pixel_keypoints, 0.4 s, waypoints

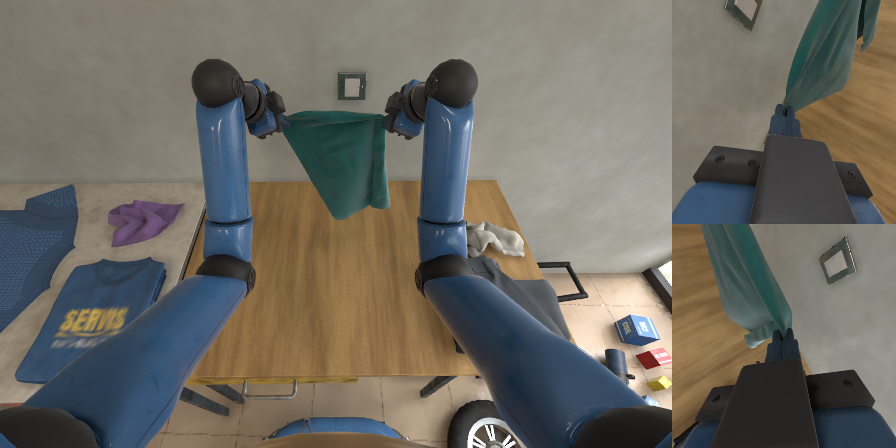R 121 -228 682, -26 -6 96, 29 -96 1, 4. L -123 -230 682, 27 -7 96, 28 96 -1, 2. Base. Head 0 52. Camera 1652, 0 -62 -79

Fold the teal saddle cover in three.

R582306461552340468555329468 L414306462445339469442329469 B500500500 E499500
